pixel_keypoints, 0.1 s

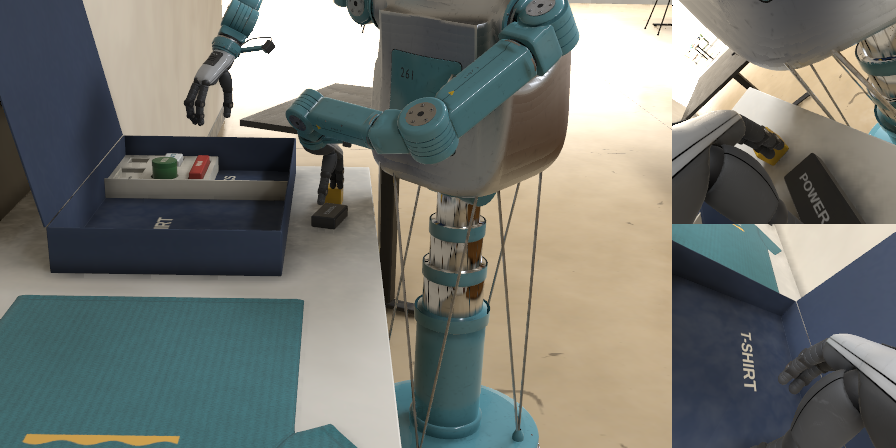R -267 -235 2033, -2 94 35, -62 26 -74, 68, tips 15 5 124, 21 88 126, 4 88 126. L -14 -70 1997, -2 94 34, -30 32 -90, 96, tips 15 12 123, 21 -106 124, 4 -106 125. Base. Camera 690, 2 -94 -34

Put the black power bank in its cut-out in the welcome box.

R375255500392332501361342499t500500500i500500500m500500500 L494377502 B500500500
